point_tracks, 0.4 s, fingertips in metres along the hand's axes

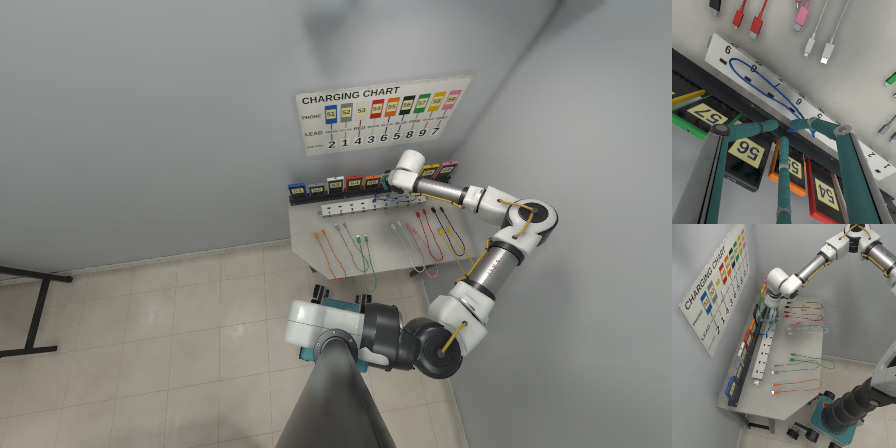R 237 -147 1120, -3 17 98, -97 24 -8, 22, tips 0 -17 199, 15 8 200, -15 8 199. Base. Camera 1102, 0 -36 -93
0: (395.3, 181.0, 1.002)
1: (392.5, 189.0, 1.122)
2: (383.6, 191.1, 1.118)
3 thumb: (0.000, -0.017, 0.199)
4 index: (0.015, 0.008, 0.200)
5 middle: (-0.015, 0.008, 0.199)
base: (0.000, 0.000, 0.000)

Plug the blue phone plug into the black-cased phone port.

0: (400.1, 175.6, 1.018)
1: (397.0, 187.2, 1.134)
2: (390.3, 192.3, 1.125)
